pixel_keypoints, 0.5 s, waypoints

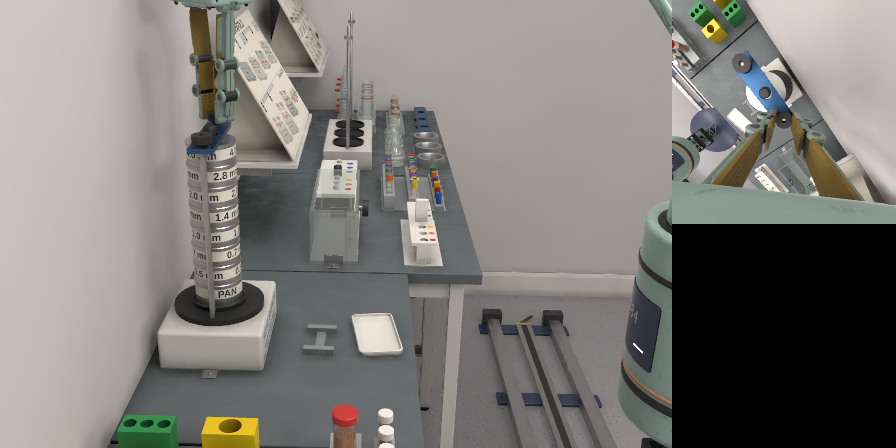R -195 -193 1285, -1 93 37, -69 -27 67, 31. Camera 703, 0 -93 -37

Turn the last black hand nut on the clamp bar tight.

R376210500376326498382318501
